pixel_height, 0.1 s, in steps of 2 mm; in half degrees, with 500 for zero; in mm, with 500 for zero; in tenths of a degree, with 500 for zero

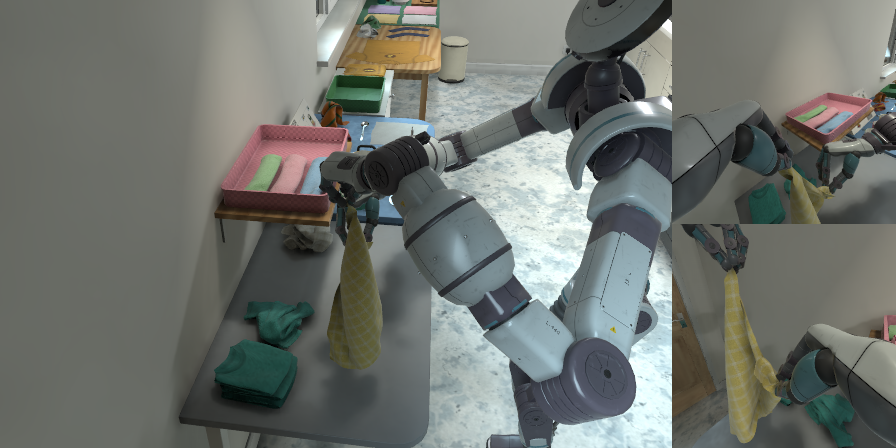R 44 822 1141, -4 76 -65, -94 -26 -24, 0, tips 21 44 154, 30 63 155, 5 61 155. L 18 613 1022, 3 89 46, 84 22 -50, 0, tips 21 -51 154, 30 -63 155, 5 -62 154. Base. Camera 1892, -1 56 83, 100 1 0

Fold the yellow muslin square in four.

R357243535500500500500t501513496i500492497m501496498 L347195639500500500500t501487496i499510497m500502499 B500500500
